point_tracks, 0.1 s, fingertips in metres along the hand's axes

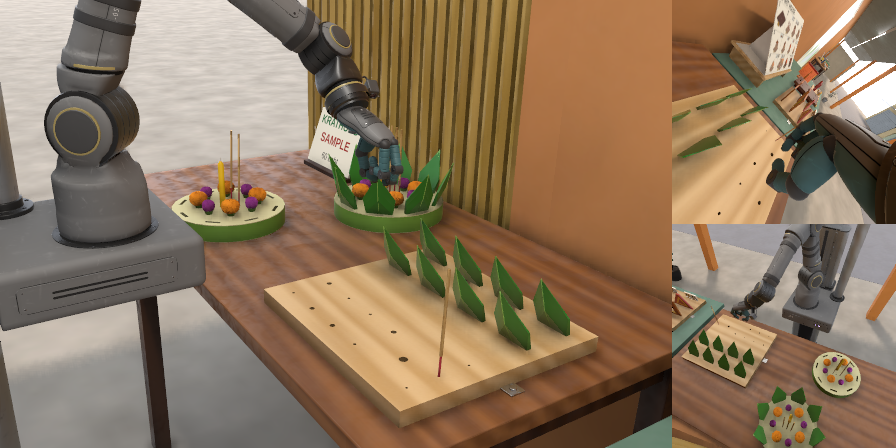R 62 -55 1027, 4 95 31, 56 23 -80, 6, tips 15 26 91, 15 53 92, 6 37 62. Base. Camera 507, 0 -93 -36
0: (375.8, 101.0, 0.991)
1: (372.4, 182.9, 1.038)
2: (383.4, 186.3, 1.017)
3 thumb: (0.015, 0.026, 0.091)
4 index: (0.015, 0.053, 0.092)
5 middle: (0.006, 0.037, 0.062)
base: (0.000, 0.000, 0.000)

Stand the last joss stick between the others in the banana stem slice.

0: (397.2, 114.0, 0.921)
1: (392.8, 201.1, 0.969)
2: (402.7, 205.6, 0.946)
3 thumb: (0.014, 0.026, 0.091)
5 middle: (0.006, 0.037, 0.061)
